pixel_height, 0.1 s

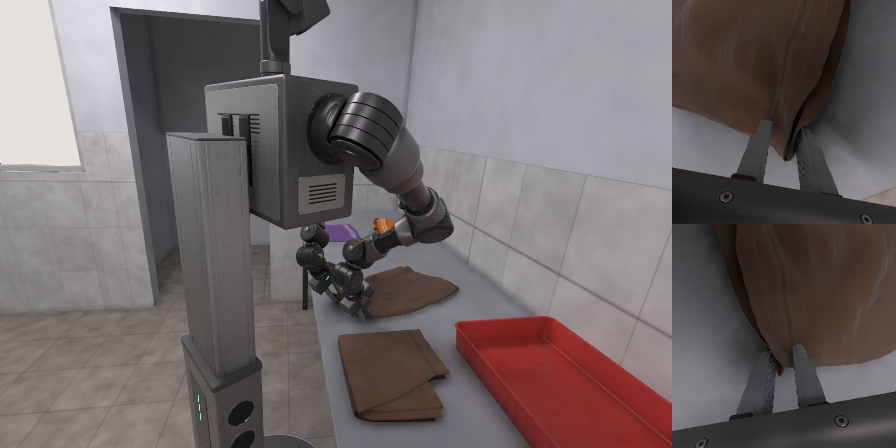R 122 609 940, 34 84 41, 65 -53 54, 19. L 25 609 1055, 45 84 29, -62 53 -57, 25. Base. Camera 638, 1 30 95, 100 -4 0

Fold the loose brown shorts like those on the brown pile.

R365311031500500500507 L336292030500500500503 B500500500
